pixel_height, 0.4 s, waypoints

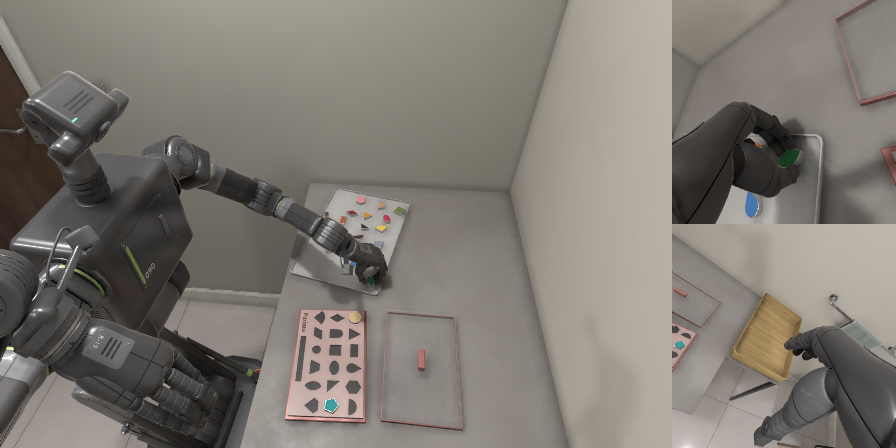R -234 521 248, 0 100 0, 98 0 -19, 96, tips 15 -12 123, 21 106 124, 4 106 125, -13 107 122, -28 104 102. L 57 1000 793, 0 100 0, -97 0 -23, 17, tips 15 -31 124, 24 -63 125, 6 -63 125, -10 -40 66, -22 -39 59. Base. Camera 1019, -3 70 71, 100 4 0

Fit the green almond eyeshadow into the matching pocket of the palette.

R163390497500500500500 L370275039500500500485t501492498i499503499m500504498r500500496l501499495 B500501500
